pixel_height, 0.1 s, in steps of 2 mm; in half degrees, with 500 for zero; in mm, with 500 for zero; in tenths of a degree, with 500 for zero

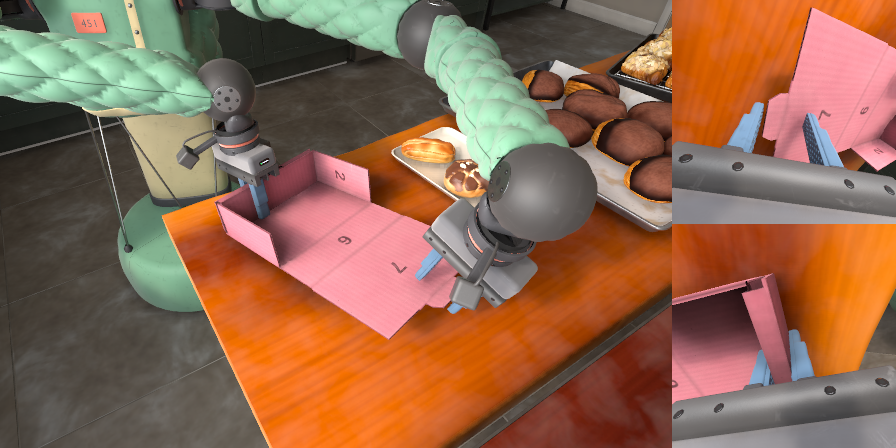R -138 505 578, 13 98 -13, -70 18 69, 14. L 130 450 360, -24 94 24, -67 -34 66, 47. Base. Camera 1270, -1 68 73, 100 1 0

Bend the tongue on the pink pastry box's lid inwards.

R258208382499500500493 L434286406500500500500 B500500500
